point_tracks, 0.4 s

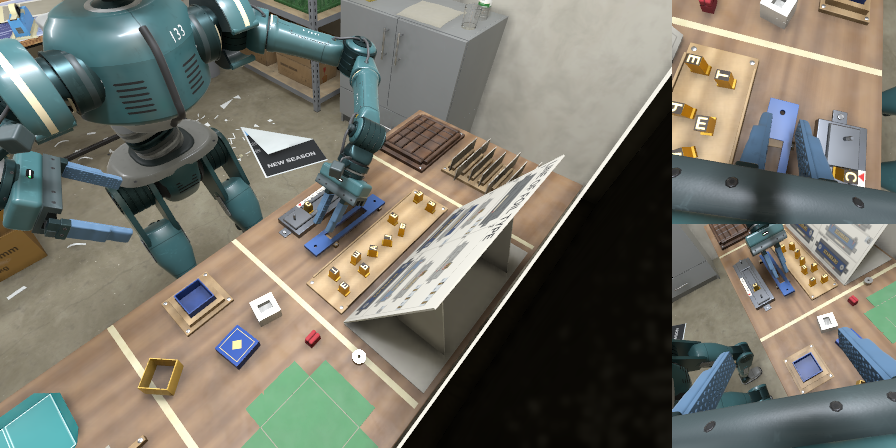R -327 -26 539, 65 18 74, 46 68 -57, 110. L -25 -3 804, -43 85 30, -73 -52 44, 26. Base. Camera 1534, 0 -65 -76
0: (9.1, 184.7, 0.451)
1: (110.5, 178.8, 0.577)
2: (120.6, 235.9, 0.502)
10: (347.4, 173.2, 0.767)
11: (316.4, 216.3, 0.814)
12: (331.2, 227.2, 0.793)
base: (0.000, 0.000, 0.000)

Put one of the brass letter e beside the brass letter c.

0: (9.2, 184.8, 0.451)
1: (110.5, 178.8, 0.577)
2: (120.7, 235.9, 0.502)
10: (371.1, 205.7, 0.721)
11: (332.7, 249.8, 0.752)
12: (349.4, 262.4, 0.732)
